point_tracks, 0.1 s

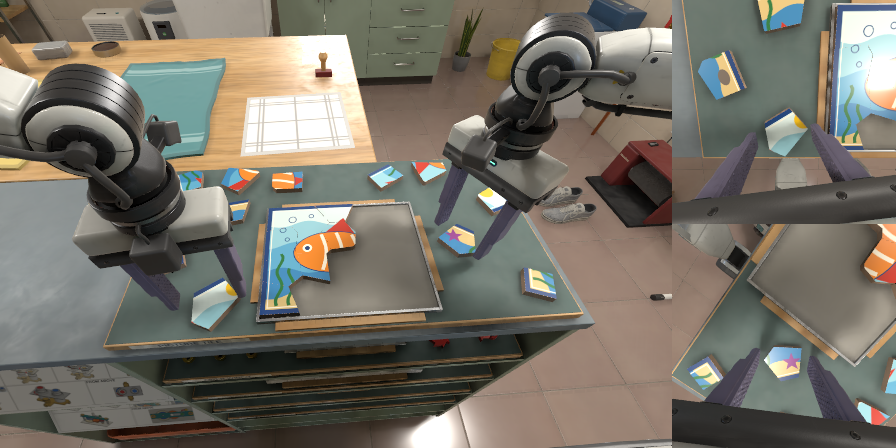R 197 14 484, -1 64 77, -56 -64 53, 69. L -175 92 419, 0 64 77, 98 -16 14, 77. Base. Head -5 50. Camera 437, 0 -64 -77
0: (491.5, 172.9, 0.392)
1: (484.2, 251.3, 0.460)
2: (440.0, 213.9, 0.508)
10: (169.7, 238.1, 0.327)
11: (242.4, 284.5, 0.426)
12: (167.9, 298.1, 0.413)
base: (0.000, 0.000, 0.000)
head: (-0.084, 0.879)

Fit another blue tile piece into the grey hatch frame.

0: (496.7, 172.7, 0.397)
1: (490.7, 249.0, 0.467)
2: (443.8, 214.0, 0.512)
10: (174.4, 239.9, 0.329)
11: (246.0, 285.3, 0.428)
12: (172.2, 299.1, 0.415)
head: (-0.086, 0.877)
